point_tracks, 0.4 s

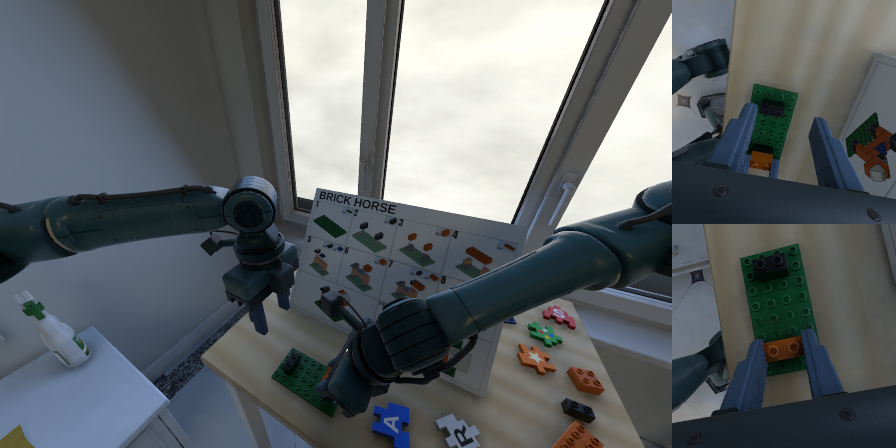R -10 255 373, -44 65 62, 47 -42 78, 30. L -110 158 392, 0 88 47, 47 -42 78, 46. Base. Camera 448, 0 -88 -48
0: (367.0, 355.6, 0.299)
1: (320.9, 391.4, 0.354)
2: (335.7, 362.5, 0.393)
10: (261.6, 257.6, 0.335)
11: (284.4, 300.1, 0.418)
12: (258.1, 327.8, 0.366)
base: (0.000, 0.000, 0.000)

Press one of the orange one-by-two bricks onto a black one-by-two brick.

0: (366.9, 355.6, 0.299)
1: (318.4, 396.2, 0.348)
2: (337.7, 358.7, 0.399)
10: (261.8, 257.7, 0.336)
11: (284.5, 300.1, 0.418)
12: (258.3, 327.8, 0.367)
